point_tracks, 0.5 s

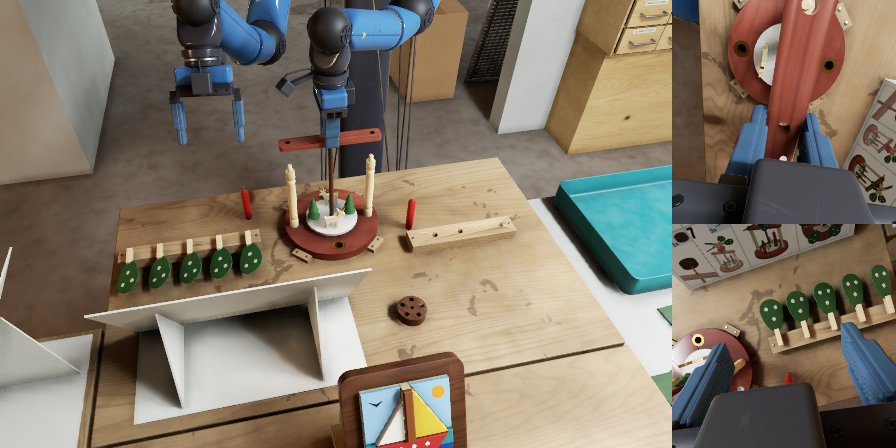R -229 -162 950, 4 94 34, -100 6 -6, 94. L -13 -178 1054, 0 71 71, 20 69 -69, 30. Base. Camera 1735, 0 -71 -71
0: (202.3, 66.7, 0.909)
1: (241.6, 133.4, 0.953)
2: (178.7, 136.4, 0.946)
10: (328.6, 82.4, 0.969)
11: (331.2, 142.6, 1.036)
12: (326.5, 128.6, 1.071)
base: (0.000, 0.000, 0.000)

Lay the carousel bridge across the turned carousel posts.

0: (202.2, 66.7, 0.909)
1: (241.5, 133.4, 0.953)
2: (178.6, 136.4, 0.946)
10: (329.0, 86.1, 0.973)
11: (330.2, 141.6, 1.051)
12: (328.3, 135.7, 1.065)
